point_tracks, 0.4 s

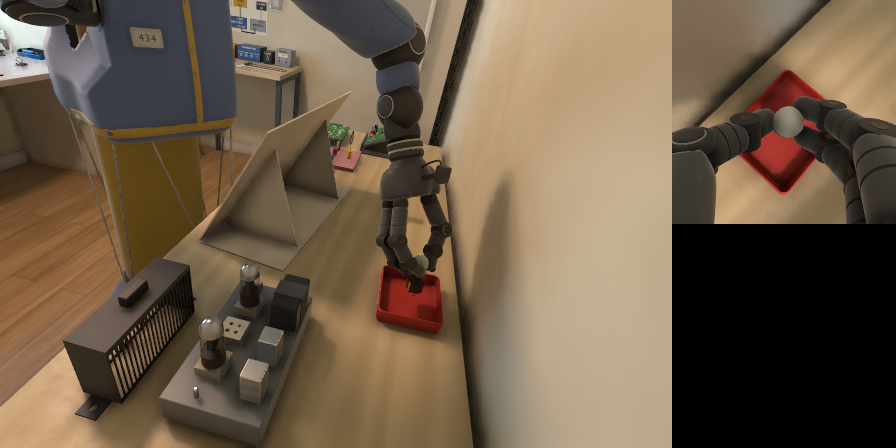R 145 65 616, 14 99 5, -88 15 -45, 15, tips 0 -18 176, 15 18 178, -15 21 178. Camera 1251, 12 -84 -52
0: (410.1, 191.7, 0.609)
1: (427.2, 259.1, 0.624)
2: (411.4, 263.3, 0.608)
3: (0.000, -0.018, 0.176)
4: (0.015, 0.018, 0.178)
5: (-0.015, 0.021, 0.178)

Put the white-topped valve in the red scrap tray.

0: (406.9, 203.1, 0.621)
1: (420.6, 270.0, 0.632)
2: (411.6, 272.5, 0.623)
3: (0.000, 0.013, 0.159)
4: (0.015, -0.008, 0.165)
5: (-0.015, -0.006, 0.166)
